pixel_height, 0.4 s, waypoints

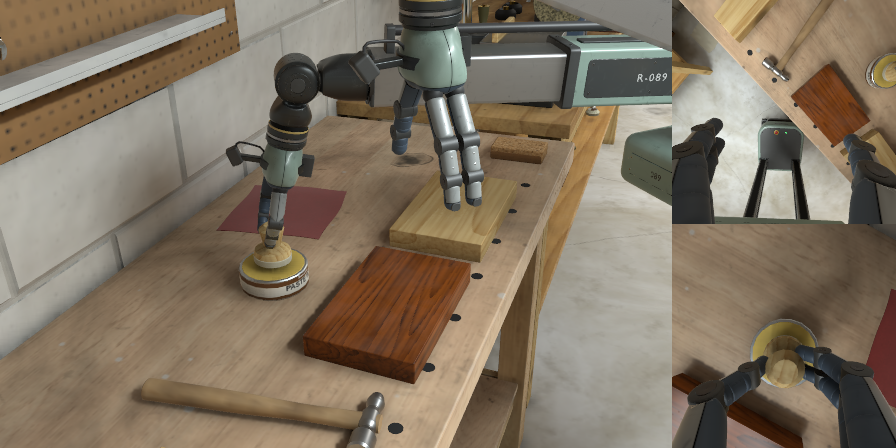R -129 522 965, -24 97 -3, -11 0 99, 26, tips 0 -23 145, 12 20 146, -12 22 146. L 82 301 687, 0 100 0, -34 0 94, 126, tips 0 75 145, 12 -74 147, -12 -74 147. Camera 615, -2 47 88, 100 5 0

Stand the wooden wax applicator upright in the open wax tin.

R270237083500500500485t500518493i500487495m500485495 L428164314
